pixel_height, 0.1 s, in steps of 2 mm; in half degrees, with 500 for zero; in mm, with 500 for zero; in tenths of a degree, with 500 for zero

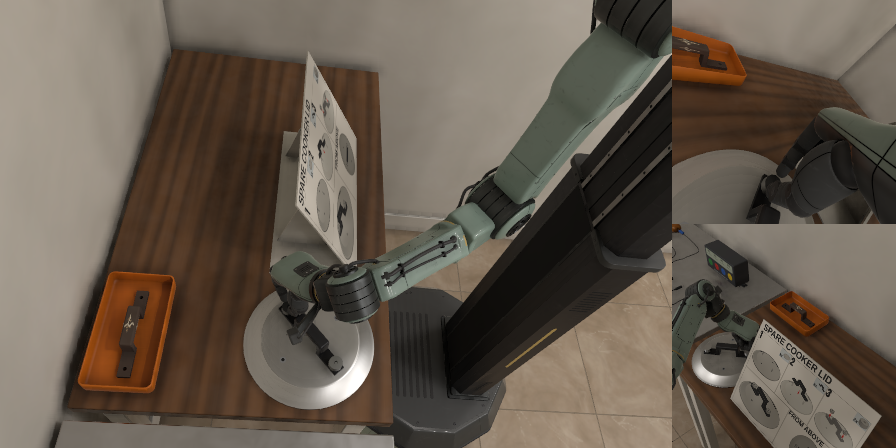R 28 933 427, 0 100 0, -60 0 80, 2, tips 23 41 149, 21 73 151, 8 52 90, -13 48 80. Base. Camera 1862, 11 83 55, 99 -13 0

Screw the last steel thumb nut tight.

R288301465500469501498t496501499i500498500m500500500r500500500 B500500500
